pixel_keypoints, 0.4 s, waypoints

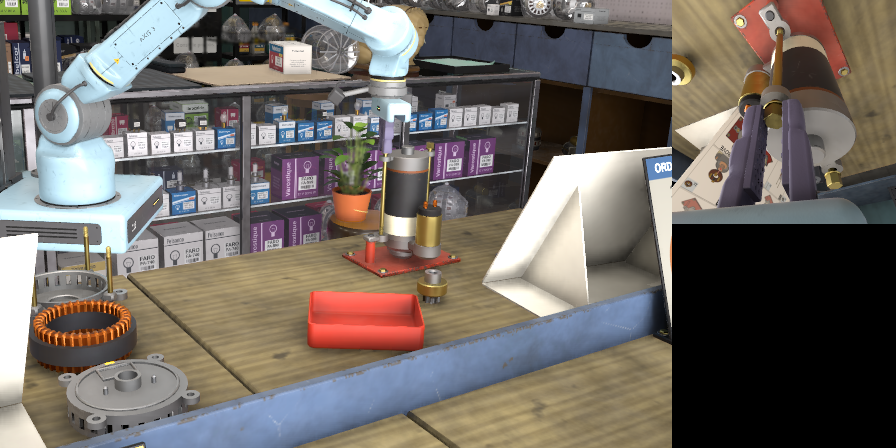R 88 -144 1507, -4 96 29, -24 -29 93, 12. Base. Camera 527, 3 -96 -29

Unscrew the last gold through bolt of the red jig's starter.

R549278499550379505541376493 B500500500
